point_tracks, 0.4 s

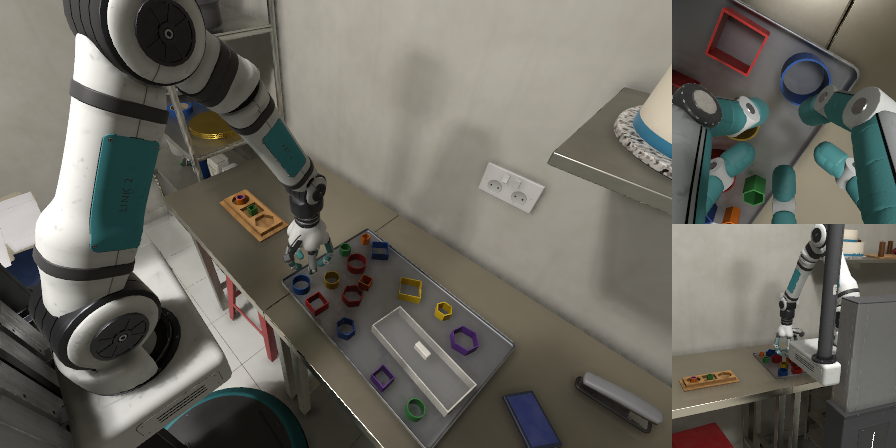R -72 99 865, -3 72 69, -23 -68 70, 44, tips 0 -30 146, 28 -9 147, 18 24 146, -18 24 147, -28 -9 147. Base. Camera 1595, 3 -72 -69
0: (306.9, 228.0, 0.782)
1: (310.3, 269.3, 0.843)
2: (306.1, 251.0, 0.887)
3: (0.000, -0.030, 0.146)
4: (0.028, -0.009, 0.147)
5: (0.018, 0.024, 0.146)
6: (-0.018, 0.024, 0.147)
7: (-0.028, -0.009, 0.147)
base: (0.000, 0.000, 0.000)

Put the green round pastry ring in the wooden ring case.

0: (331.7, 253.6, 0.725)
1: (334.0, 296.1, 0.785)
2: (327.7, 275.3, 0.830)
7: (-0.029, -0.009, 0.147)
